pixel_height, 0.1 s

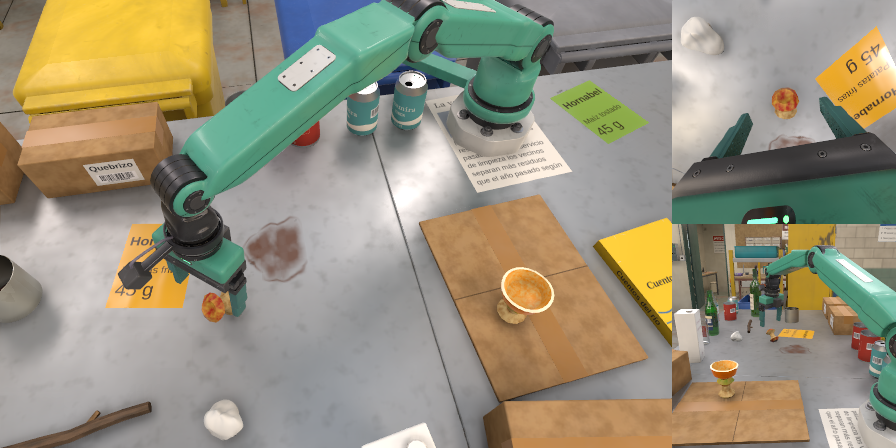R -191 583 278, -11 99 -9, -87 -5 48, 94. Camera 681, -1 83 56, 100 1 0

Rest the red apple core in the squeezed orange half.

R207291095
